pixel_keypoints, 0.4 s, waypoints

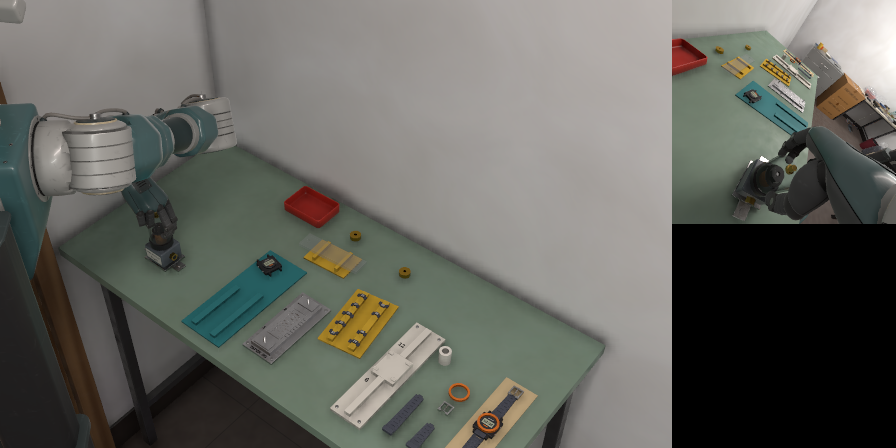R -382 2 1981, 1 73 68, 74 45 -50, 48, tips 16 13 125, 23 78 125, 6 76 125, -10 43 56, -22 42 51. Base. Camera 2241, -2 -73 -68

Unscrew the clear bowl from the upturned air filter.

R314437500313490499332510501t500501500i500500500m500501500r500498505l501499503 B500501501
